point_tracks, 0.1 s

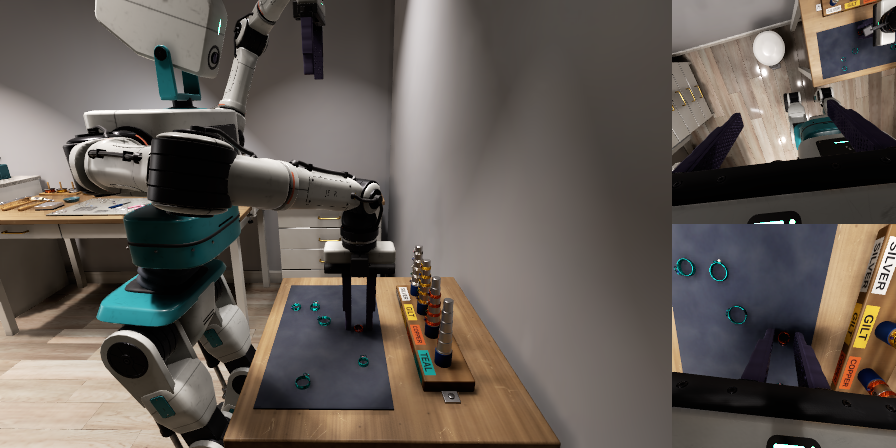R 46 196 686, 2 95 31, 100 0 -5, 30. L -56 -391 885, 2 95 31, -12 31 -94, 128. Base. Camera 420, -2 -95 -31
0: (358.2, 266.6, 0.648)
1: (345.4, 321.1, 0.687)
2: (370.3, 321.4, 0.685)
10: (311.4, 18.4, 0.847)
11: (307.7, 68.0, 0.815)
12: (318.0, 74.0, 0.955)
base: (0.000, 0.000, 0.000)

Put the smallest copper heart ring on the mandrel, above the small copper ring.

0: (357.7, 268.9, 0.649)
1: (352.7, 323.1, 0.688)
2: (362.7, 323.2, 0.687)
10: (311.3, 18.3, 0.847)
11: (307.6, 68.0, 0.815)
12: (318.0, 74.0, 0.955)
